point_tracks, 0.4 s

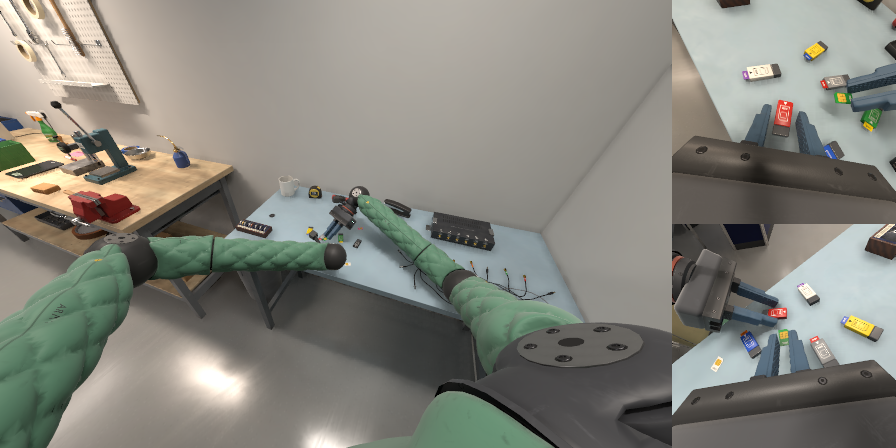R -32 47 940, -63 78 0, -61 -49 62, 14. L -86 120 909, -37 8 93, 88 -30 37, 36. Camera 682, 0 -78 -63
0: (345.2, 212.0, 0.940)
1: (329.7, 236.5, 0.929)
2: (324.9, 232.2, 0.950)
10: (323.3, 254.0, 0.798)
11: (320.1, 250.1, 0.920)
12: (307.6, 254.9, 0.899)

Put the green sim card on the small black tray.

0: (352.0, 203.5, 0.951)
1: (333.0, 224.6, 0.962)
2: (330.7, 220.5, 0.984)
10: (323.2, 253.5, 0.795)
11: (320.1, 249.7, 0.917)
12: (307.5, 254.5, 0.896)
